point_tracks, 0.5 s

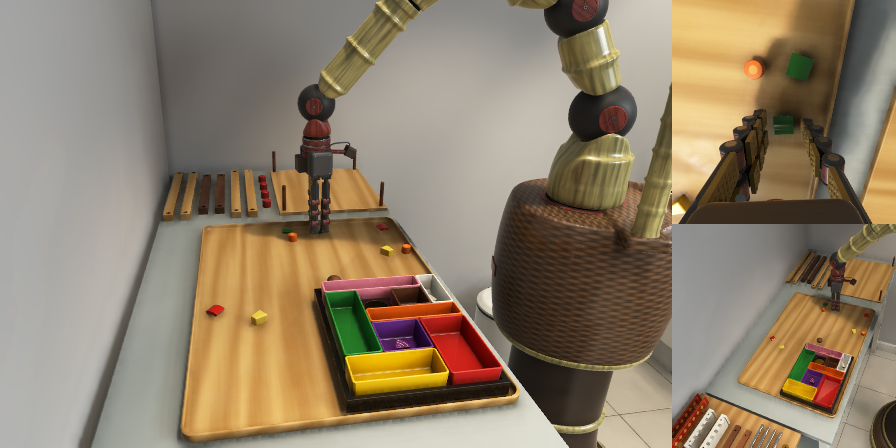R -47 -8 1243, -2 92 39, -32 -38 87, 39. Base. Camera 1379, 3 -92 -39
0: (315.3, 171.6, 1.195)
1: (318.8, 224.5, 1.217)
2: (311.7, 215.3, 1.268)
base: (0.000, 0.000, 0.000)

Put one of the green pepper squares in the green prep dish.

0: (315.9, 174.1, 1.198)
1: (318.1, 225.3, 1.228)
2: (313.1, 218.9, 1.263)
